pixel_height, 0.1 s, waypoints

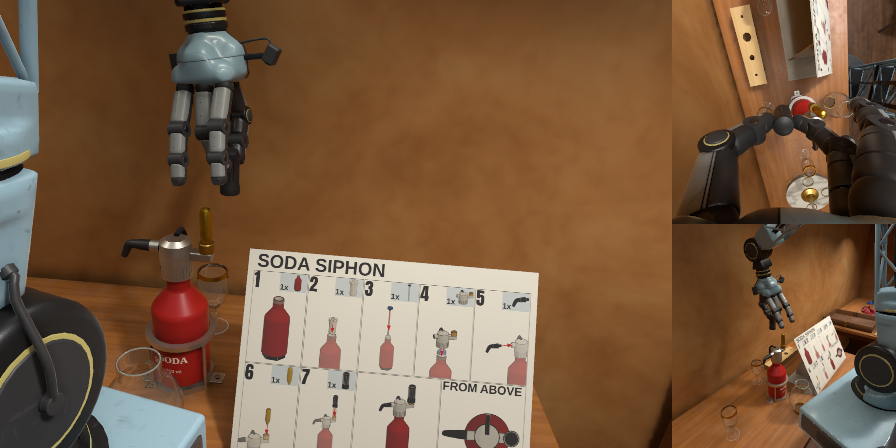R -144 256 765, 17 98 -8, -27 -3 -96, 21, tips 0 -24 175, 30 95 176, 0 20 178, -30 96 176. Camera 632, 3 43 90, 100 -7 0

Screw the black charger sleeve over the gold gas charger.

R217151389499497499485t500517494i500500500m500474489r500500500
